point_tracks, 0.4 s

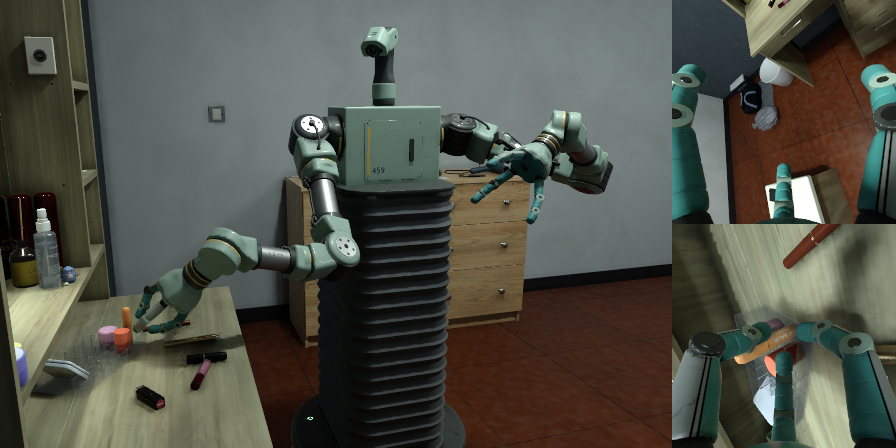R -394 204 1126, -73 63 25, 49 74 -46, 27, tips 0 -22 147, 19 11 147, -19 11 147. L 346 -64 1153, -71 63 -32, -35 8 93, 142, tips 0 82 147, 71 -41 147, -71 -41 147. Camera 488, -1 -98 -21
0: (182.7, 286.5, 1.096)
1: (140.5, 312.2, 1.137)
2: (148.0, 331.1, 1.116)
3: (0.000, -0.022, 0.147)
4: (0.019, 0.011, 0.147)
5: (-0.019, 0.011, 0.147)
10: (532.1, 159.2, 1.191)
11: (475.9, 197.5, 1.229)
12: (524.5, 187.7, 1.077)
13: (0.000, 0.082, 0.147)
14: (0.071, -0.041, 0.147)
15: (-0.071, -0.041, 0.147)

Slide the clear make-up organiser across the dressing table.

0: (180.6, 288.8, 1.098)
1: (138.5, 314.2, 1.139)
2: (146.0, 333.4, 1.117)
3: (0.000, -0.023, 0.146)
10: (532.0, 159.2, 1.191)
11: (475.8, 197.5, 1.229)
12: (524.4, 187.7, 1.077)
